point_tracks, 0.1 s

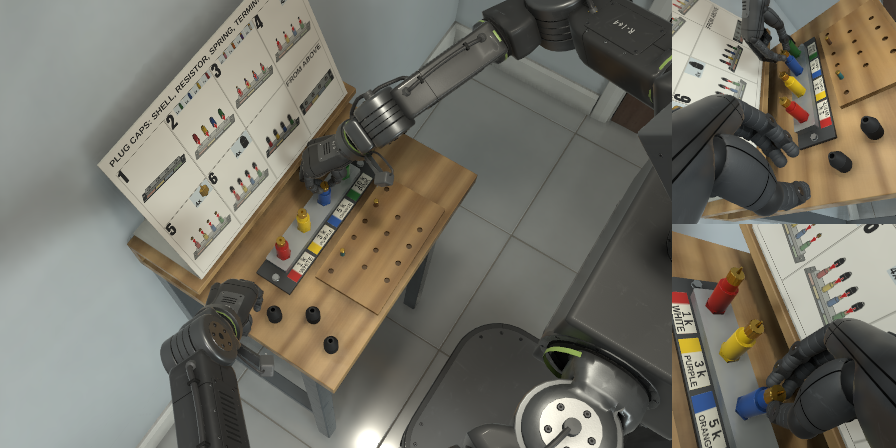R -18 -65 1233, 4 39 92, -100 9 0, 7, tips 9 29 103, 20 48 105, 5 48 105, -8 33 52, -18 33 47. L -127 135 1083, 2 39 92, -21 90 -38, 21, tips 13 -23 105, 20 -57 106, 5 -56 106, -8 -34 55, -18 -32 50. Base. Camera 1189, -2 -39 -92
0: (319.7, 149.0, 1.123)
1: (331.9, 183.3, 1.233)
2: (315.9, 184.7, 1.234)
3: (0.009, 0.029, 0.103)
4: (0.020, 0.048, 0.105)
5: (0.005, 0.048, 0.105)
6: (-0.008, 0.033, 0.052)
7: (-0.018, 0.033, 0.047)
10: (235.9, 290.3, 0.973)
11: (244.3, 329.3, 1.075)
12: (251.4, 302.4, 1.091)
13: (0.013, -0.023, 0.105)
14: (0.020, -0.057, 0.106)
15: (0.005, -0.056, 0.106)
16: (-0.008, -0.034, 0.055)
17: (-0.018, -0.032, 0.050)
base: (0.000, 0.000, 0.000)

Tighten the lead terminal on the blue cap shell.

0: (320.3, 147.9, 1.123)
1: (328.5, 185.2, 1.231)
2: (317.5, 180.9, 1.235)
3: (0.015, 0.041, 0.099)
4: (0.019, 0.043, 0.103)
5: (0.004, 0.040, 0.101)
6: (-0.008, 0.033, 0.050)
7: (-0.018, 0.034, 0.045)
10: (235.6, 290.2, 0.973)
11: (244.1, 329.2, 1.075)
12: (251.2, 302.2, 1.091)
13: (0.014, -0.023, 0.105)
17: (-0.017, -0.032, 0.050)
